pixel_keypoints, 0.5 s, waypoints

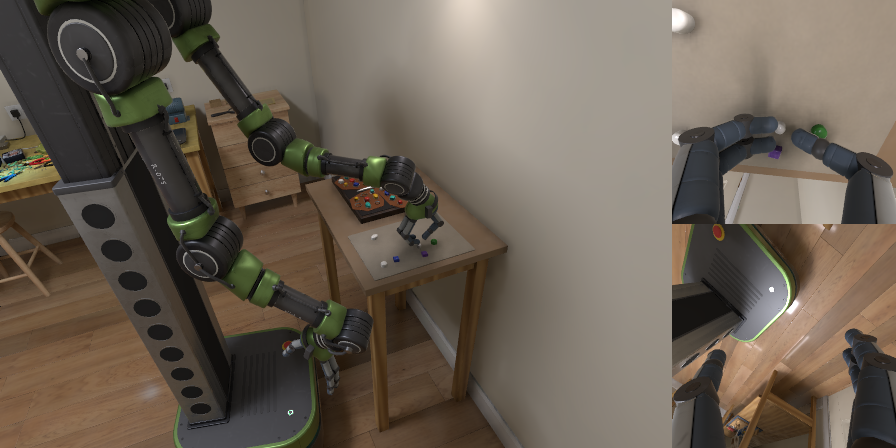R -67 368 1007, -21 77 60, 82 47 -31, 126, tips 0 -75 146, 12 74 147, -12 74 147. L 235 46 1112, 8 81 57, 94 -25 24, 13, tips 0 16 129, 12 -14 130, -12 -15 131. Base. Camera 1505, -9 -81 -58

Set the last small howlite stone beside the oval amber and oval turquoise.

R481673500 L584474491589525492576531491t500500500i500500500m500500500 B500500500
